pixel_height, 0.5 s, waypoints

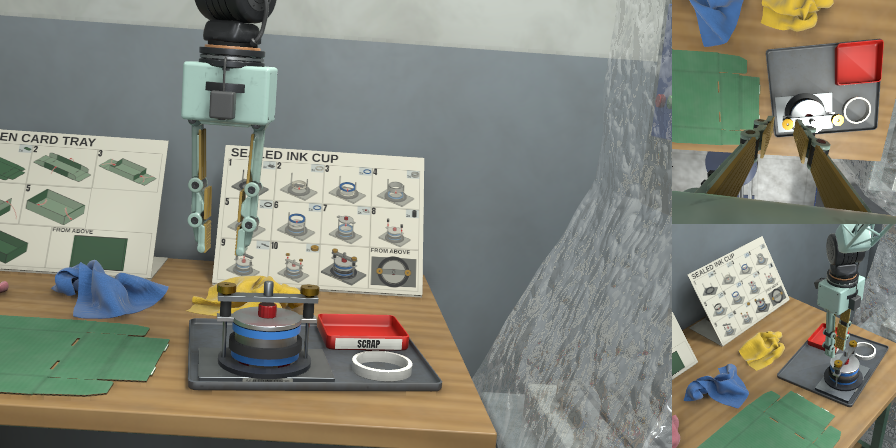R -144 252 1206, -1 100 0, 100 1 -7, 41. Camera 451, 1 18 98, 100 -7 0

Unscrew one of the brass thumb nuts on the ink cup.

R228241192500541500500
